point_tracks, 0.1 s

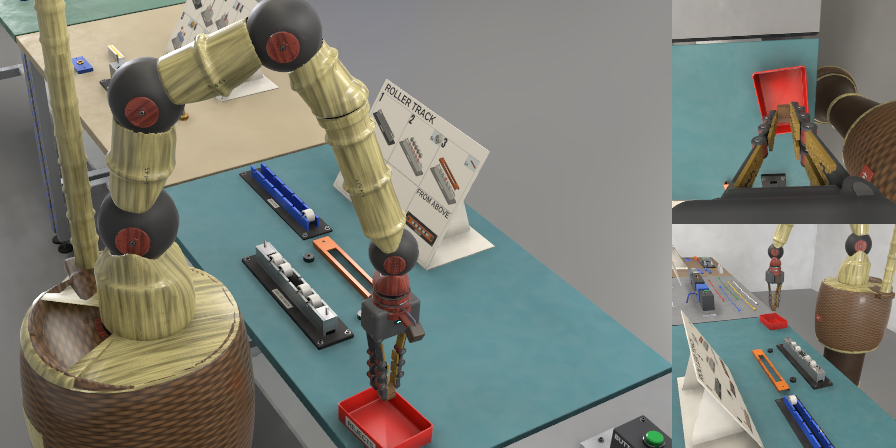R 91 276 1861, -1 84 55, -87 26 -42, 20. Camera 1372, 0 -84 -55
0: (388.8, 326.0, 1.795)
1: (395.7, 375.3, 1.869)
2: (376.6, 382.7, 1.853)

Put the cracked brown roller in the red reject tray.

0: (388.3, 327.3, 1.799)
1: (393.3, 377.5, 1.870)
2: (378.8, 383.2, 1.858)
